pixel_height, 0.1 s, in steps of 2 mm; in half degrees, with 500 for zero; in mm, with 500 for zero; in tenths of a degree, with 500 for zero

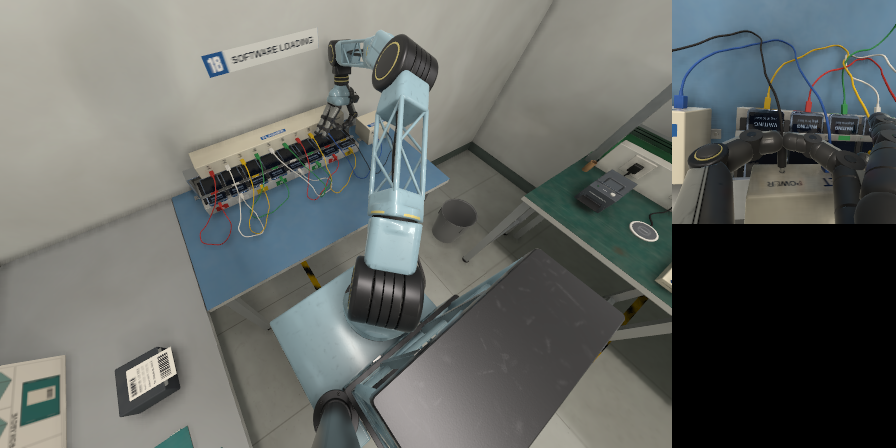R 27 685 936, 3 95 -30, -83 -14 -54, 0, tips 0 -14 157, 30 113 166, 0 7 160, -30 113 167. Base. Camera 1631, 0 85 53, 100 0 0

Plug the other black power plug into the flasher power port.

R340127473499492499500t500502499i500502499m500496497r500506495 B500500500
